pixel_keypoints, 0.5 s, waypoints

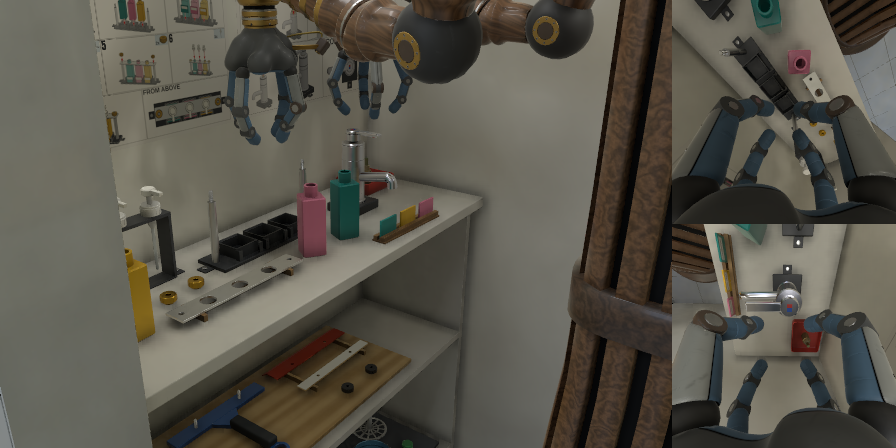R 73 -257 1402, 1 93 37, -14 -37 92, 84, tips 0 -52 179, 51 0 179, 0 52 179, -52 0 179. L -126 -167 1156, 1 93 37, 88 17 -45, 46, tips 0 32 179, 33 0 179, 0 -33 179, -33 -1 179. Base. Camera 1354, -1 -93 -37

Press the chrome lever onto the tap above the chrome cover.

R555243536560331534549317536t500500500i500500500m500501500r499500500 L426259500447363499414358501t500500500i500500500m500500500r500500500 B500500500
